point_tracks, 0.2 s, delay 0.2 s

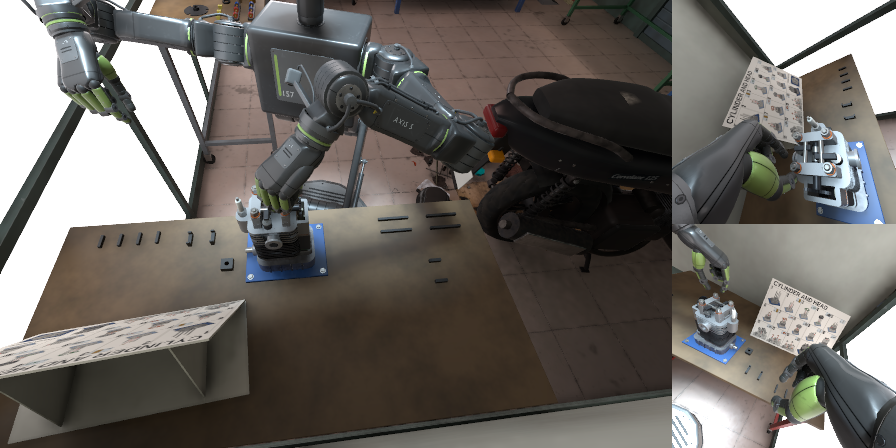R -414 -223 618, 21 51 83, 12 83 -54, 11, tips 15 28 124, 15 66 126, 7 43 74, -10 40 66, -21 39 59. L -96 -41 569, -5 57 82, 81 -46 36, 12, tips 15 -27 124, 15 -66 125, 7 -43 74, -10 -40 66, -22 -39 60. Base. Camera 1498, 3 -55 -83
0: (70.4, 51.4, 0.518)
1: (127.8, 105.3, 0.626)
2: (123.9, 115.4, 0.609)
3: (0.015, 0.028, 0.124)
4: (0.015, 0.066, 0.126)
5: (0.007, 0.043, 0.074)
6: (-0.010, 0.040, 0.066)
7: (-0.021, 0.039, 0.059)
10: (275.1, 150.8, 0.470)
11: (290.2, 196.7, 0.575)
12: (274.7, 204.5, 0.563)
13: (0.015, -0.027, 0.124)
14: (0.015, -0.066, 0.125)
15: (0.007, -0.043, 0.074)
16: (-0.010, -0.040, 0.066)
17: (-0.022, -0.039, 0.060)
base: (0.000, 0.000, 0.000)

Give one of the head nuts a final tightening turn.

0: (70.4, 51.3, 0.518)
1: (127.9, 105.1, 0.626)
2: (123.9, 115.3, 0.609)
4: (0.015, 0.065, 0.126)
5: (0.006, 0.043, 0.074)
7: (-0.021, 0.040, 0.059)
10: (274.7, 152.4, 0.472)
11: (289.8, 197.6, 0.577)
12: (274.7, 205.8, 0.565)
15: (0.006, -0.043, 0.074)
16: (-0.010, -0.040, 0.067)
